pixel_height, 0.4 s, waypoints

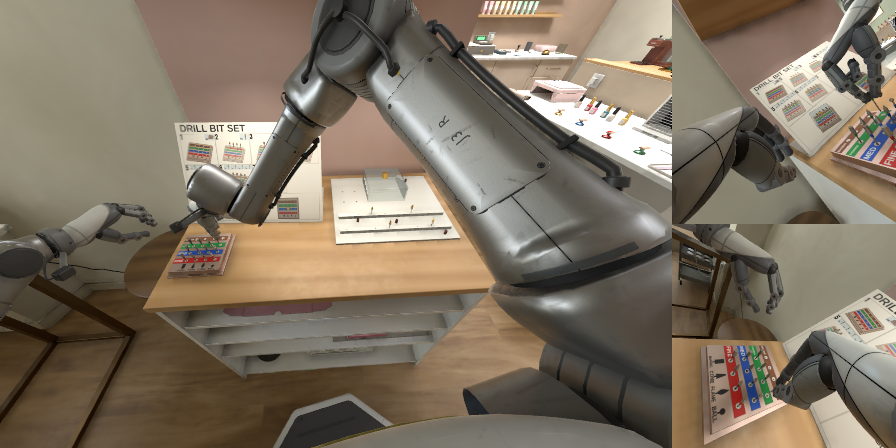R -328 448 410, -5 100 5, -75 -7 66, 0, tips 17 42 134, 18 57 136, 7 47 73, -11 45 66. L -516 443 423, 21 82 53, -30 57 -76, 15, tips 16 -35 134, 24 -66 136, 6 -66 135, -11 -67 131. Base. Head -14 45. Camera 519, 0 71 71, 100 0 0

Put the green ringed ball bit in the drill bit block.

R215234062t501505498i500496499m500500501r500500500 L145227076500500500499t500501501i500500500m500500501r500499500 B500500500 E501500
